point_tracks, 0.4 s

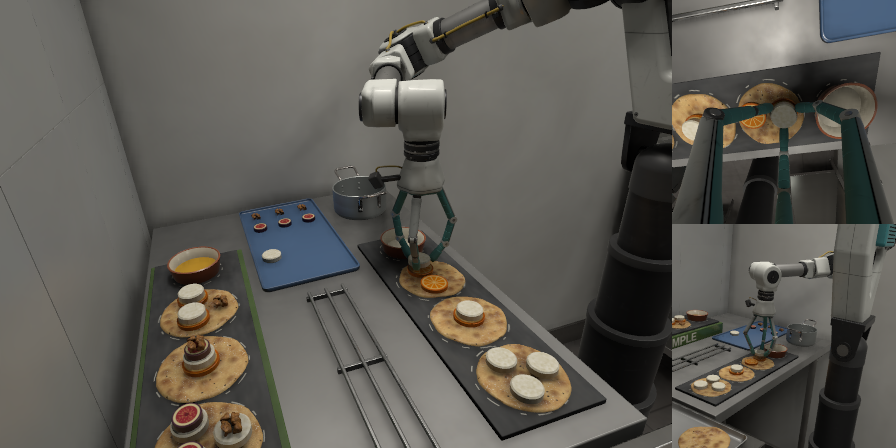R 160 65 849, 7 89 45, 35 -44 82, 38, tips 0 -25 199, 22 13 199, -22 13 199. Base. Camera 499, -7 -89 -45
0: (419.5, 199.5, 0.795)
1: (415.3, 264.4, 0.825)
2: (421.2, 249.2, 0.873)
3: (0.000, -0.025, 0.199)
4: (0.022, 0.013, 0.199)
5: (-0.022, 0.013, 0.199)
base: (0.000, 0.000, 0.000)

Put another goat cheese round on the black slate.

0: (420.7, 203.7, 0.799)
1: (417.6, 266.0, 0.835)
2: (421.8, 254.6, 0.871)
3: (0.000, -0.021, 0.198)
4: (0.016, 0.009, 0.197)
5: (-0.017, 0.010, 0.199)
